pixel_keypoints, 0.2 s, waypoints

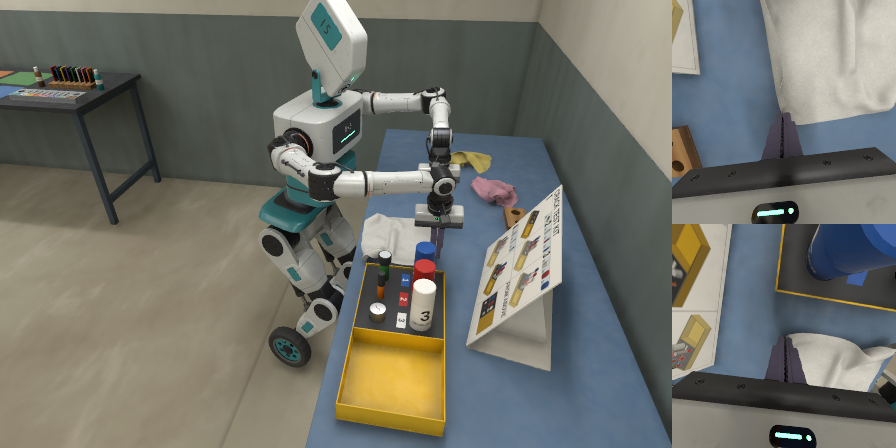R 294 86 1343, 8 76 64, -98 -5 18, 2. L 335 -37 1521, 5 88 47, -98 -5 19, 2. Base. Camera 888, -1 -82 -57

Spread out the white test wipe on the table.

R605502502606547503601547501 L605437502598486503608487501 B500500500
